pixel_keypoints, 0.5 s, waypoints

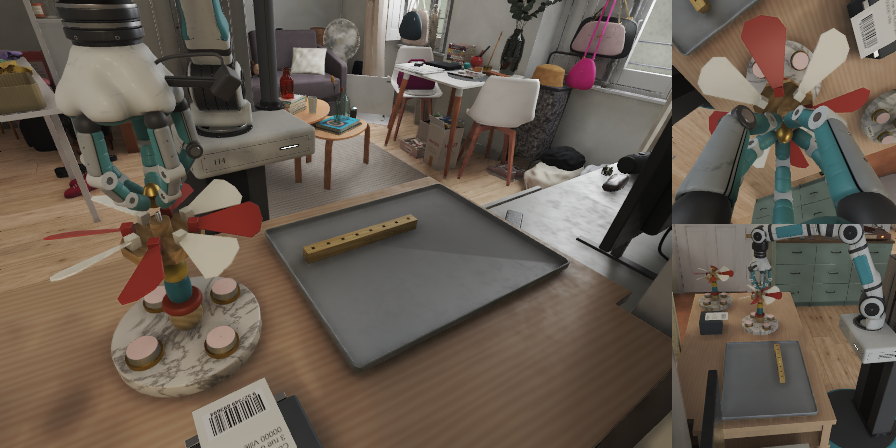R -203 -35 392, -3 83 55, -81 31 -51, 18, tips 0 -17 145, 15 -7 145, 10 14 145, -11 12 145, -16 -5 145. Base. Camera 431, 3 -83 -56

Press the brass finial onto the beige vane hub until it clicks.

R282267488335435493294450487t500497501i503501501m501502501r500503501l497499501 B500500500
